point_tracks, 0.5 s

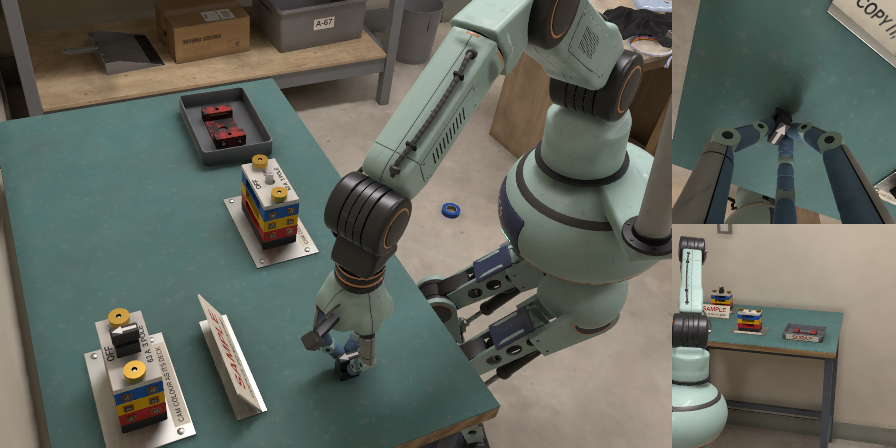R 15 172 944, -8 73 68, -42 -64 64, 11, tips 0 -20 149, 8 7 147, -7 7 147. Camera 796, 9 -73 -68
0: (355.3, 291.8, 0.863)
1: (351.6, 360.5, 0.934)
2: (341.6, 342.7, 0.954)
3: (0.000, -0.020, 0.149)
4: (0.008, 0.007, 0.147)
5: (-0.007, 0.007, 0.147)

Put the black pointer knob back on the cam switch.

0: (357.1, 280.0, 0.848)
1: (351.4, 347.3, 0.923)
2: (344.9, 336.0, 0.936)
3: (0.000, -0.004, 0.141)
4: (0.003, -0.005, 0.142)
5: (-0.001, -0.005, 0.141)
